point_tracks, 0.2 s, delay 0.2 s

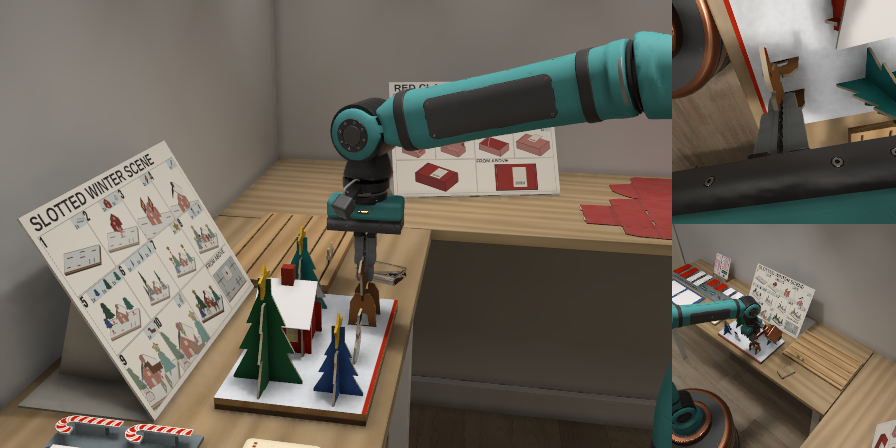R 45 74 1141, 0 94 33, -98 -6 18, 2. Base. Camera 548, 0 -94 -33
0: (365.1, 197.0, 1.101)
1: (371.3, 271.7, 1.139)
2: (357.4, 270.6, 1.143)
base: (0.000, 0.000, 0.000)

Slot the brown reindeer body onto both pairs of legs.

0: (365.1, 212.8, 1.110)
1: (370.8, 286.3, 1.148)
2: (357.8, 285.3, 1.152)
